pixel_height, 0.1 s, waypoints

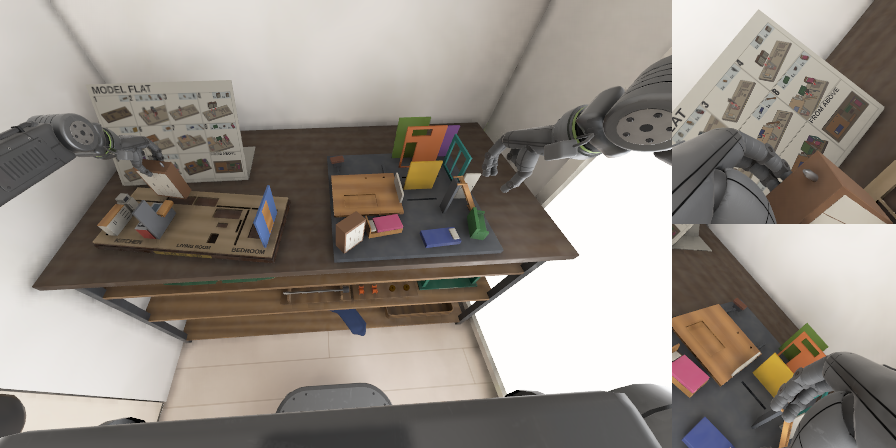R 287 295 331, 0 100 0, -23 0 97, 29, tips 13 19 105, 20 60 105, 6 60 105, -8 34 56, -18 33 50. L -478 420 516, -5 99 11, -11 10 -99, 31, tips 12 -17 104, 20 -60 105, 5 -61 105, -9 -36 47, -18 -35 43. Base. Camera 588, 0 79 61, 100 0 0

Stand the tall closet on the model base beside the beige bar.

R498177293500500500499t500501500i500499500m500500500r500500500l500500500 L156170152500500500486t501482495i499510498m500508498r501501500l501501501 B500500500
